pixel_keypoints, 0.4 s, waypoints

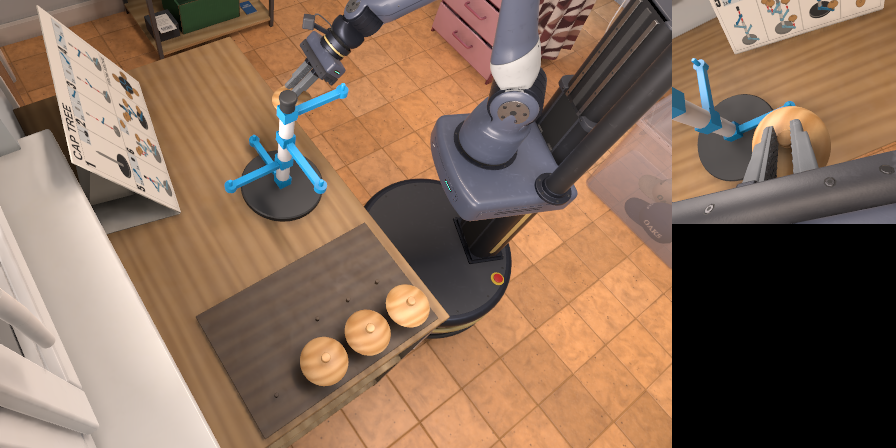R -97 -311 1112, -71 58 41, -44 -81 39, 16. Base. Camera 1005, 13 -48 -87

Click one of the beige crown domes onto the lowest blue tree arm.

R491263533458322535454309531 B500500500
